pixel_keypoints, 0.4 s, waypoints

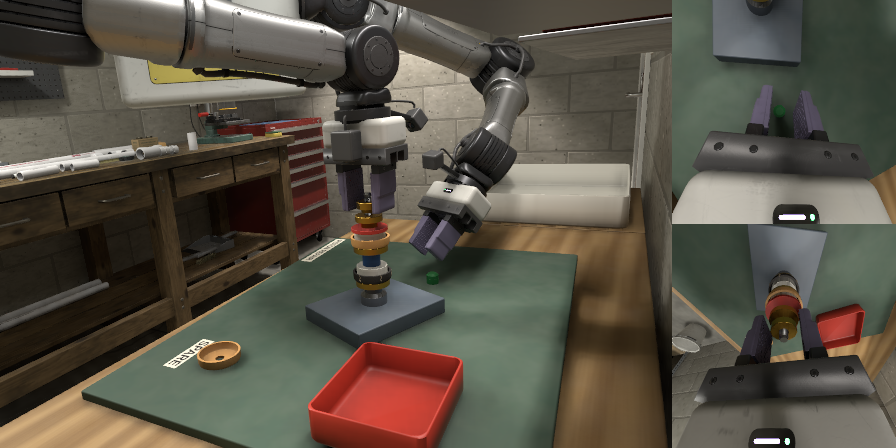R 41 -30 626, 8 97 25, 78 9 -62, 36. L 145 33 754, -56 82 -15, -50 -18 85, 29. Base. Camera 306, -8 -97 -25

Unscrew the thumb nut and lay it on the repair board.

R525322501532458512530470488 L630438500581526500602536500 B500500500
